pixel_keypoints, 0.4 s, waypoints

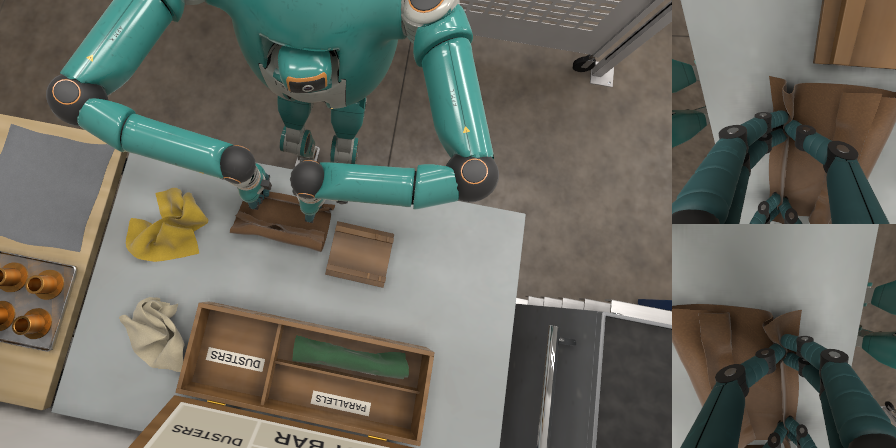R -193 -76 961, 0 17 99, 20 -96 17, 0, tips 0 -7 147, 12 5 148, -12 6 147. L -56 -47 958, -1 17 99, -21 96 -17, 0, tips 0 10 146, 12 -4 147, -12 -3 147. Base. Camera 1804, 0 -17 -99

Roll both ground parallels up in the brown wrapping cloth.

R414436504424461504425450503t500530482i500479487m500478488 L475455504476478504478467503t500474485i500519490m500520489 B500500500
